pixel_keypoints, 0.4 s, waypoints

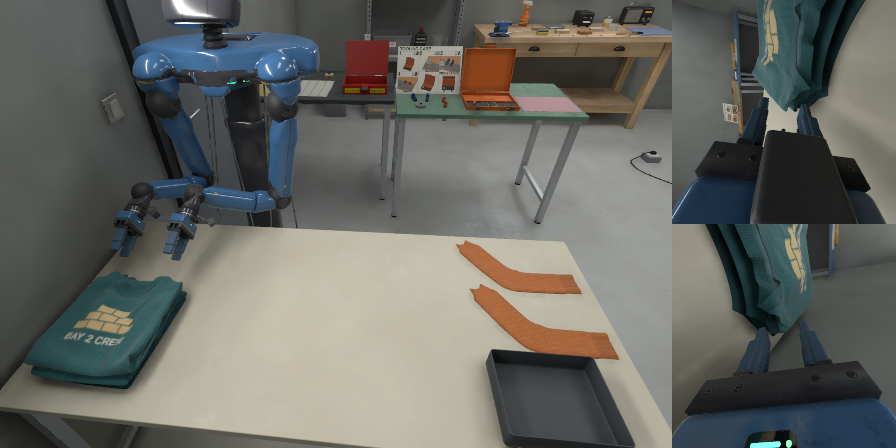R -705 85 1208, -9 88 -46, -7 -47 -88, 42. L -525 95 1188, -15 88 -45, 10 46 88, 43. Base. Camera 907, -3 -79 -62

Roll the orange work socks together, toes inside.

R292472475285526475273514473 L345476474337531474327518472 B500500500
